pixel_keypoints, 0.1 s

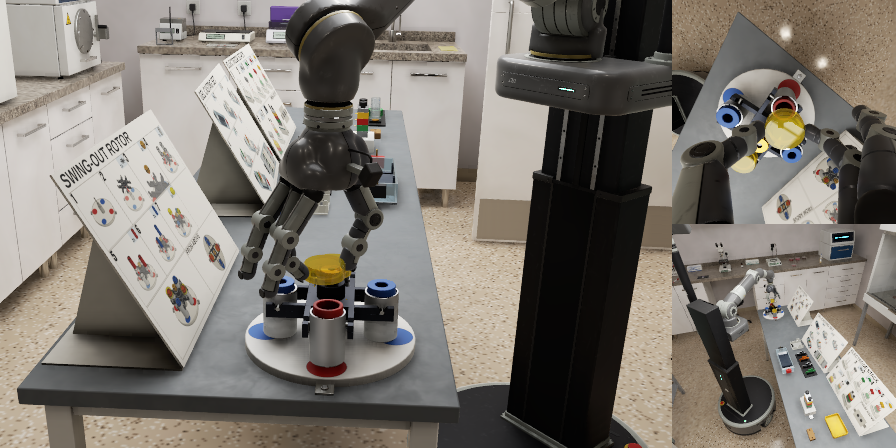R -14 47 956, -2 94 33, -86 15 -49, 47, tips 0 -35 175, 30 95 176, 0 35 177, -30 96 176. Base. Camera 519, 2 -94 -34

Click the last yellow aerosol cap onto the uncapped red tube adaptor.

R493434499508562495474572503t500531489i500500500m500451477r500499501
